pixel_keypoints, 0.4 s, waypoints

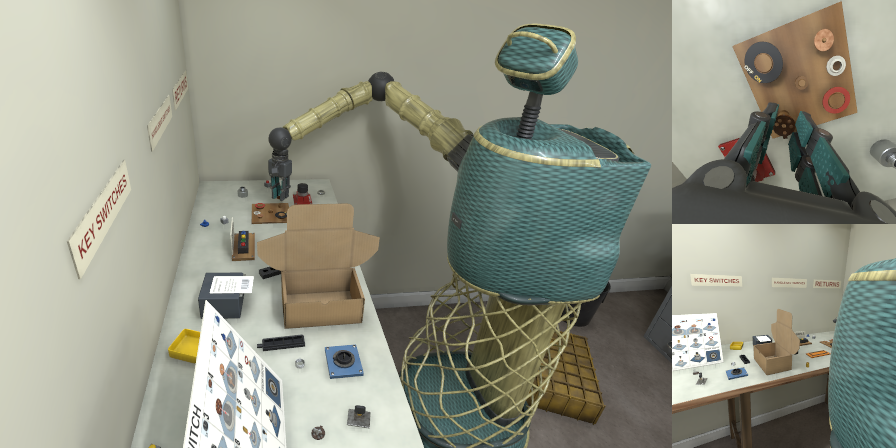R -226 -123 1742, -6 86 50, -89 -27 36, 26. Base. Camera 850, 5 -86 -50

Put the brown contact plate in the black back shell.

R440390448444435451437431449 B500500500
